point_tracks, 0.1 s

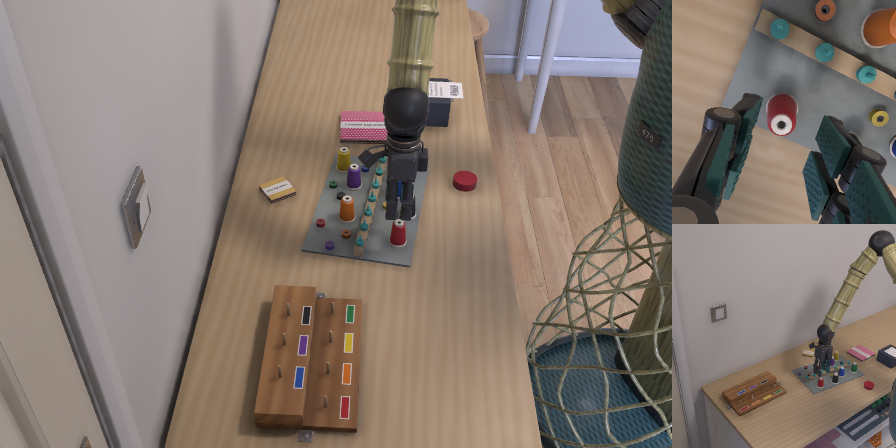R 127 -42 1503, -1 75 66, 5 -66 75, 44. Base. Camera 1080, 0 -75 -67
0: (401.3, 154.6, 1.423)
1: (397.7, 212.7, 1.478)
2: (397.3, 192.4, 1.527)
base: (0.000, 0.000, 0.000)

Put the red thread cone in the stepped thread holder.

0: (401.7, 156.0, 1.427)
1: (397.8, 213.9, 1.482)
2: (397.5, 193.6, 1.531)
